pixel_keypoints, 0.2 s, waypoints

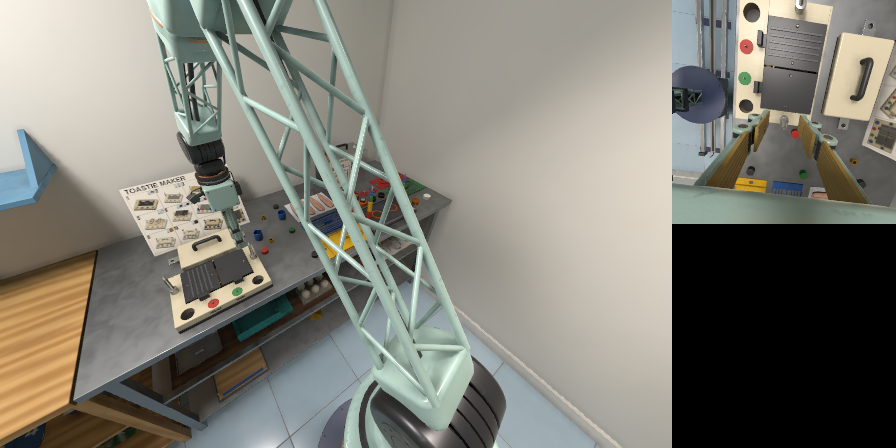R -359 48 814, 0 76 65, -56 -53 63, 58. Base. Camera 743, 0 -76 -64

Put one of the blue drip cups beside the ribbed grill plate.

R397463567409510564403493560 B500500500
